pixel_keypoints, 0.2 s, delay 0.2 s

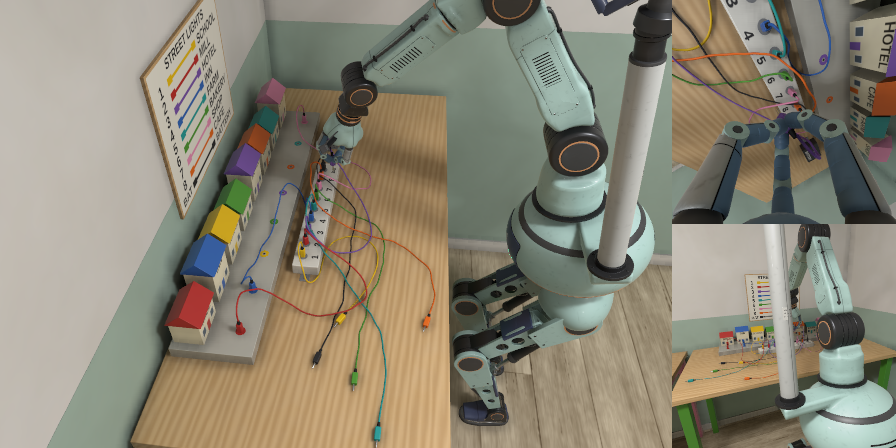R -5 -165 1421, -21 53 82, -45 -80 40, 1, tips 0 -4 142, 11 3 145, -10 2 145. Base. Camera 1790, -2 -72 -69

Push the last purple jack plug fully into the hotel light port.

R466370509460416514450394514t500514491i463487468m535487469 B500500500
